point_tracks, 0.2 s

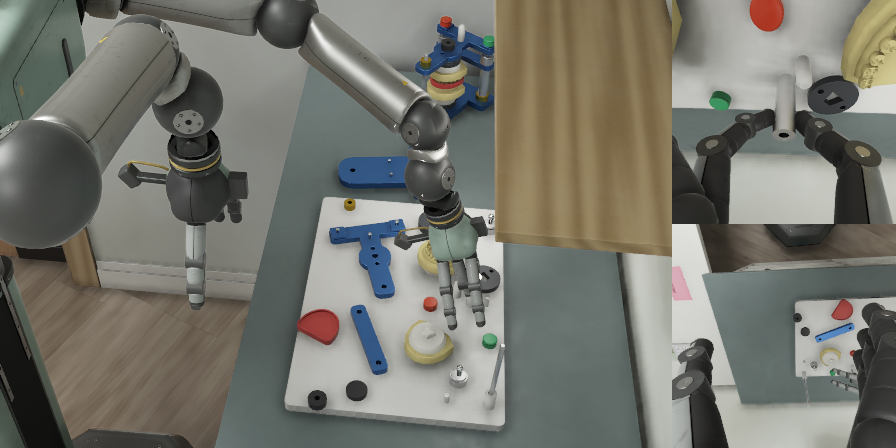R -161 35 1178, 0 72 70, 9 -69 72, 126, tips 0 -75 145, 23 74 147, 0 74 147, -23 74 147. L 228 94 1552, 37 72 59, 19 -68 71, 14, tips 0 17 144, 23 -100 131, 0 -14 146, -23 -101 131. Base. Camera 1223, 0 -72 -70
0: (197.4, 179.3, 1.094)
1: (195.8, 294.2, 1.125)
2: (217.4, 211.1, 1.230)
3: (0.000, -0.075, 0.145)
4: (0.023, 0.074, 0.147)
5: (0.000, 0.074, 0.147)
6: (-0.023, 0.074, 0.147)
10: (450.8, 228.0, 1.480)
11: (473.0, 272.2, 1.564)
12: (471.3, 287.0, 1.540)
13: (0.000, 0.017, 0.144)
14: (0.023, -0.100, 0.131)
15: (0.000, -0.014, 0.146)
16: (-0.023, -0.101, 0.131)
base: (0.000, 0.000, 0.000)

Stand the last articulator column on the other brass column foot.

0: (197.3, 179.2, 1.094)
1: (195.8, 294.1, 1.125)
2: (217.4, 211.0, 1.230)
10: (451.5, 224.6, 1.475)
11: (473.4, 272.1, 1.553)
12: (472.4, 280.9, 1.539)
13: (0.000, 0.003, 0.138)
14: (0.023, -0.094, 0.136)
15: (0.000, 0.008, 0.136)
16: (-0.023, -0.095, 0.135)
